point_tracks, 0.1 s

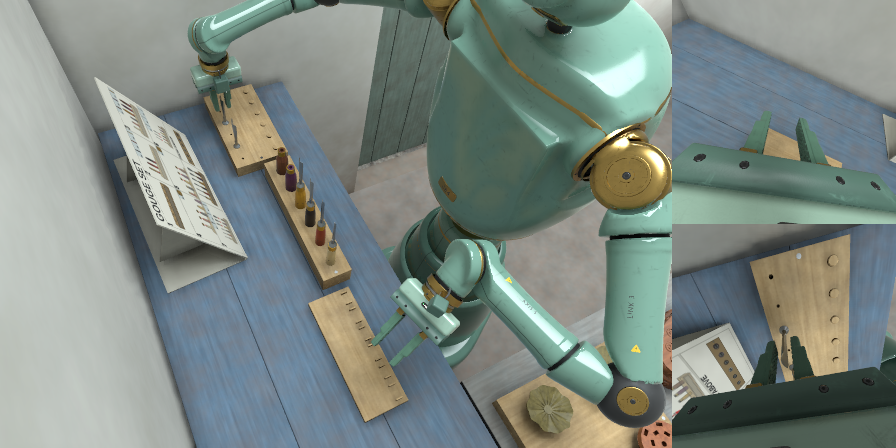R -292 -308 1285, -6 53 85, 90 -35 28, 20. L 90 218 872, -64 74 20, -65 -67 36, 36. Base. Camera 1814, 6 -52 -85
0: (214.2, 65.9, 1.184)
1: (213.6, 105.2, 1.280)
2: (228.4, 100.9, 1.291)
10: (433.9, 299.5, 0.847)
11: (375.7, 336.2, 0.882)
12: (397.8, 360.5, 0.862)
base: (0.000, 0.000, 0.000)

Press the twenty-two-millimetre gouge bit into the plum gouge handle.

0: (214.8, 68.3, 1.190)
1: (214.1, 107.2, 1.286)
2: (228.8, 102.9, 1.297)
10: (434.0, 299.5, 0.847)
11: (375.8, 336.1, 0.881)
12: (397.9, 360.5, 0.862)
